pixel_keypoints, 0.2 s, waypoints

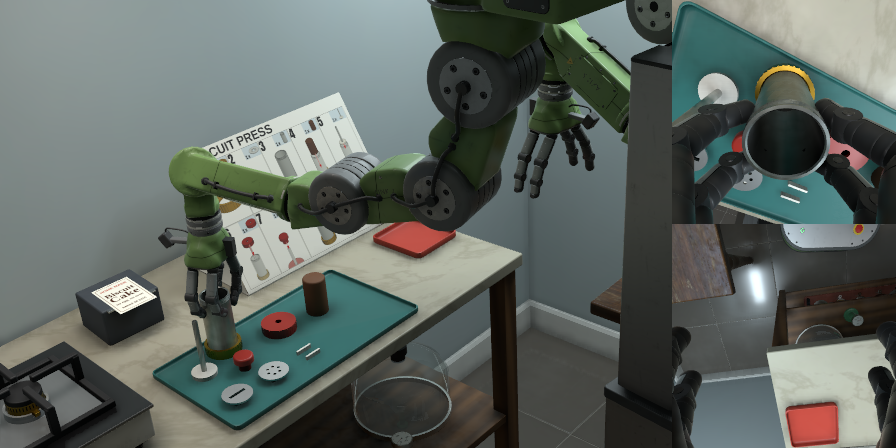R 392 -89 1701, 10 89 45, -78 35 -52, 126, tips 18 -74 147, 18 74 147, -18 74 147, -18 -74 147. L -205 140 1653, 9 89 46, 34 -46 82, 39, tips 21 28 145, 18 -27 145, -18 -18 143, -18 20 144. Base. Camera 947, -10 -89 -45

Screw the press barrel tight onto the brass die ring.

R714331501740406501687445501 L375542505394623498377640510t498473490i500540482m500532484r500467484 B500500500
